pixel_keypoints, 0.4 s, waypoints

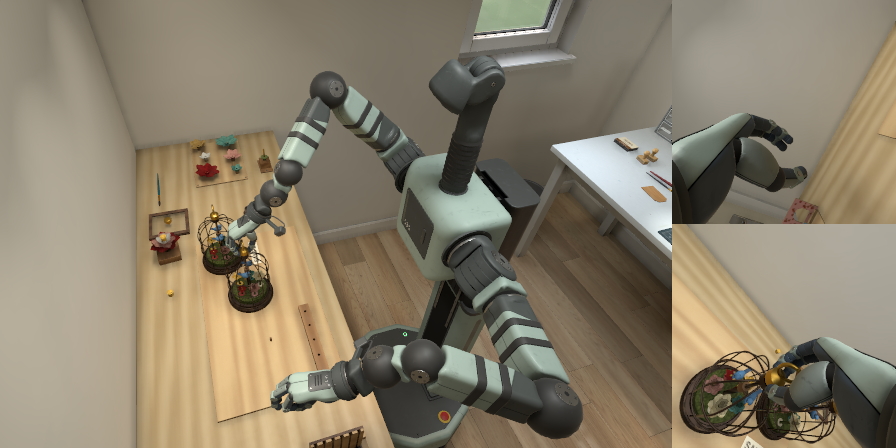R -251 70 1183, -3 70 72, -97 16 -20, 16, tips 12 26 104, 20 55 105, 5 54 105, -9 36 47. L -83 333 805, -42 73 53, 90 29 31, 32, tips 12 -17 104, 20 -62 105, 6 -62 105, -8 -33 55. Base. Camera 1113, 4 -70 -71

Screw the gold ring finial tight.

R401493498410541491404535505t504517494i499491497m500492497r500500500 L480714500469770501440763498t500500500i500500500m500500500r500500500
